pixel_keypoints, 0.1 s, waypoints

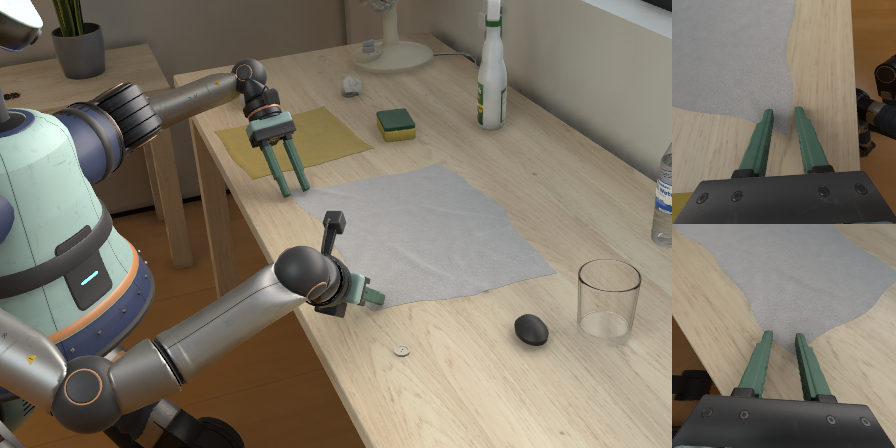R 43 105 1283, 37 20 91, 90 16 -41, 30. L -75 -67 1600, 38 91 -15, -87 30 -40, 28. Camera 745, -7 -87 -50

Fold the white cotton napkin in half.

R499592502516604500541612503 L434357500454447504463442497
